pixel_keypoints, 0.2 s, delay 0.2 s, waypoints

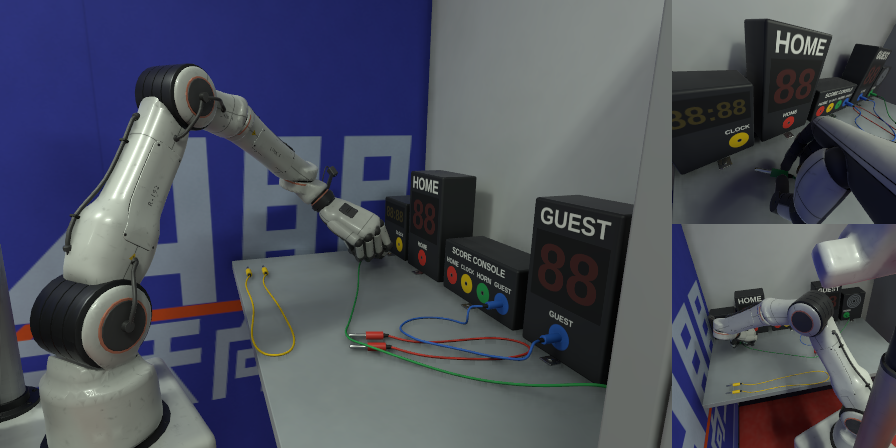R 93 90 1152, 25 80 55, 82 12 -56, 0, tips 25 49 155, 26 79 157, 9 61 95, -14 58 85, -30 58 76. Base. Camera 363, 0 -98 -22

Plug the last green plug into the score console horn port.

R524463434532521439540524432t500504498i501496498m500502498r499501498l500500498 B501500500
